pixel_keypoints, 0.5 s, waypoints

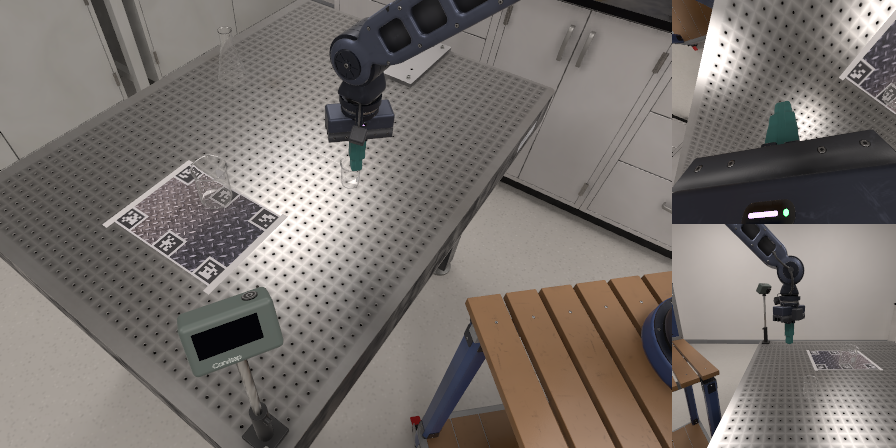R 38 -114 874, -2 64 77, -99 11 -11, 0. Camera 762, 2 -64 -77

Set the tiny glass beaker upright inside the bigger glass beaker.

R516318639520389625508390625
